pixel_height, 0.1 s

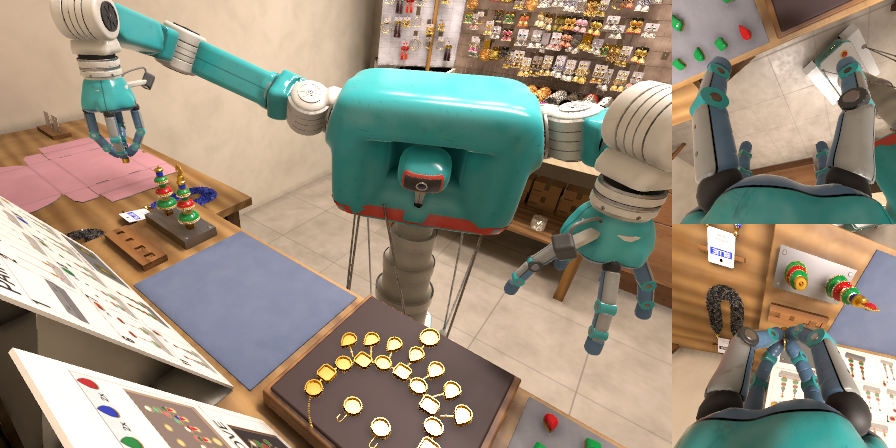R -377 261 651, 0 100 -1, 35 -1 -94, 6, tips 0 -10 123, 10 0 123, 0 10 123, -9 0 123. L 301 311 343, 0 100 1, -97 0 25, 126, tips 0 73 123, 73 0 123, 0 -73 123, -73 0 123. Base. Camera 431, 2 53 85, 100 -3 0

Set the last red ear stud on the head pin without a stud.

R130145174500449500494t500508495i486500492m500488493r513500493 L575297120 B500500500
